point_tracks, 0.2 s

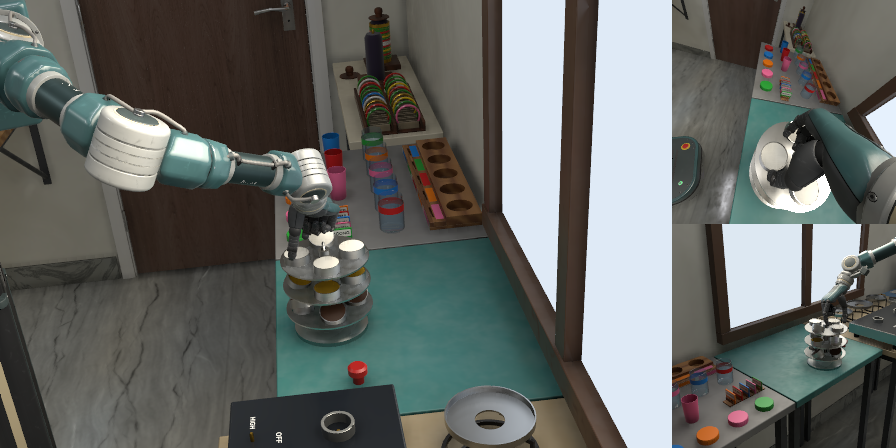R -66 34 1610, -18 83 53, 30 -46 84, 39, tips 15 10 124, 15 83 125, 6 44 74, -10 40 66, -21 39 59. Base. Camera 1745, -9 -89 -46
0: (309.4, 185.2, 1.547)
1: (293.0, 249.5, 1.585)
2: (303.7, 233.9, 1.634)
3: (0.015, 0.010, 0.124)
4: (0.015, 0.083, 0.125)
5: (0.006, 0.044, 0.074)
6: (-0.010, 0.040, 0.066)
7: (-0.021, 0.039, 0.059)
base: (0.000, 0.000, 0.000)

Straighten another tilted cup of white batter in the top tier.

0: (310.7, 176.4, 1.535)
1: (292.2, 238.6, 1.583)
2: (310.0, 224.4, 1.626)
4: (0.015, 0.084, 0.125)
